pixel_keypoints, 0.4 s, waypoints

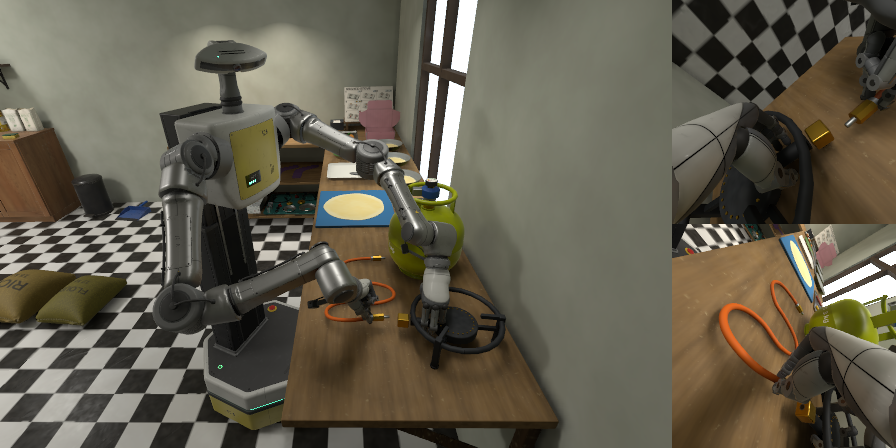R 91 253 933, 43 82 38, 15 -48 86, 0, tips 17 40 135, 18 62 137, 7 48 68, -11 47 60. L 244 262 911, 2 87 49, 16 -48 86, 38, tips 14 -24 134, 25 -78 135, 6 -78 136, -11 -44 72. Base. Camera 732, -3 -87 -49

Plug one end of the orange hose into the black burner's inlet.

R521590483538643484539635484t508551469i511447464m500500500r500499500 L595592498589635492591653505t501493498i500504500m500506499r500500499 B500500500
